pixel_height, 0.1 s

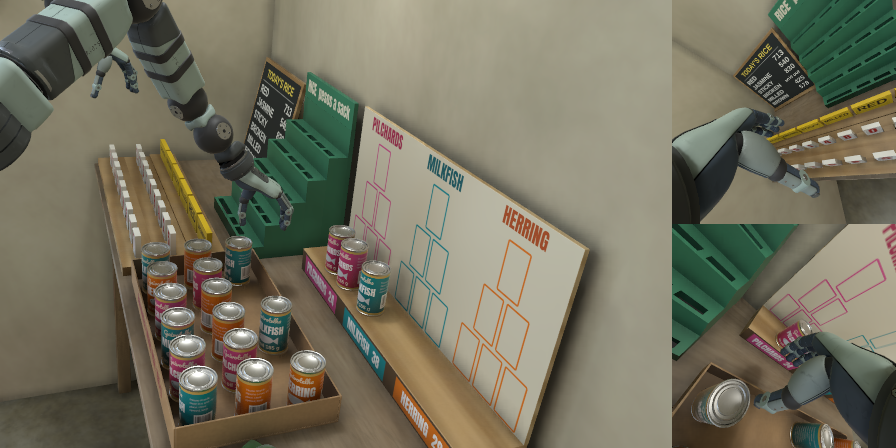R -84 525 1112, 1 100 0, 99 -1 16, 64, tips 13 1 104, 17 77 105, 3 78 106, -11 78 102. L -437 362 1345, 0 100 0, -61 0 -79, 81, tips 13 10 103, 18 -89 104, 3 -89 105, -11 -90 102. Base. Camera 669, 5 42 91, 99 -11 0

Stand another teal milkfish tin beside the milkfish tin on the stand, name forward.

R243223131500507500501t500500500i500500500r500500500 L114090307 B500500500
